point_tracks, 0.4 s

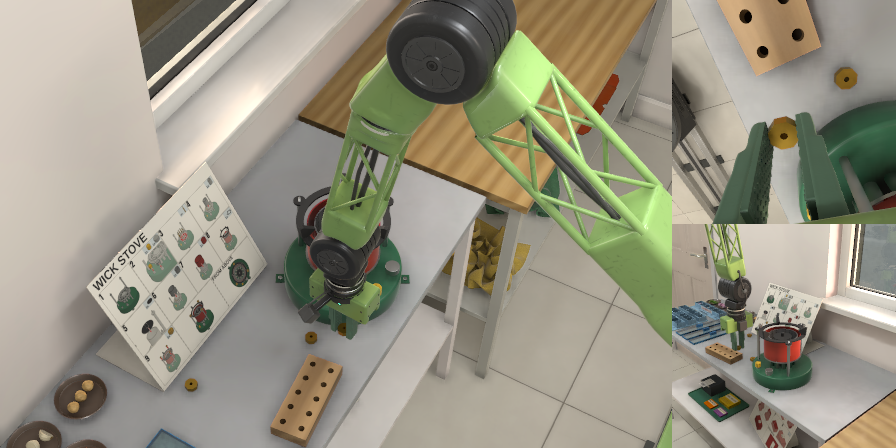R 14 188 1661, 0 66 75, -84 -41 36, 20. Base. Camera 1445, 0 -66 -75
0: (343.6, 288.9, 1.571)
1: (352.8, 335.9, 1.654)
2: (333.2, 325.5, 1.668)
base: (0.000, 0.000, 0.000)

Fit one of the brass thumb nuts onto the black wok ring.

0: (349.0, 245.1, 1.522)
1: (356.5, 292.6, 1.609)
2: (339.3, 288.6, 1.615)
